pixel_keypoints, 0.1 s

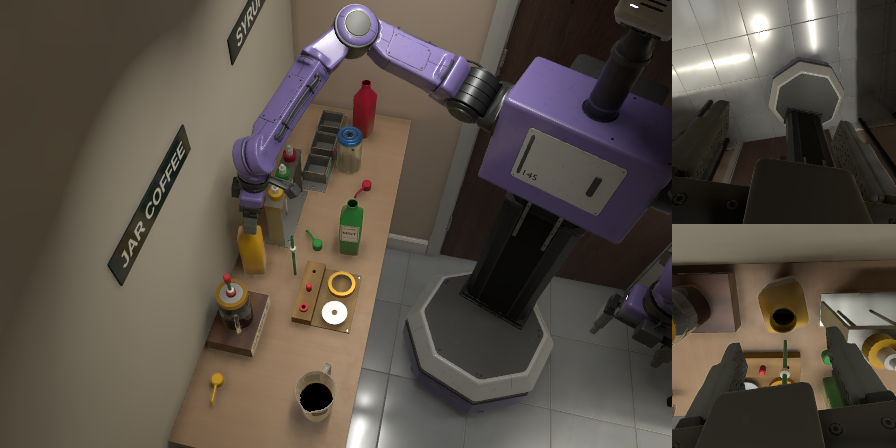R -193 -21 1278, -14 56 82, 6 -82 57, 73. L 491 197 930, -2 57 82, -82 -47 31, 94. Base. Camera 1280, 1 -57 -82

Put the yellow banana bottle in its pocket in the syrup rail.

R413441512408512511414464511 L823626500 B500500500
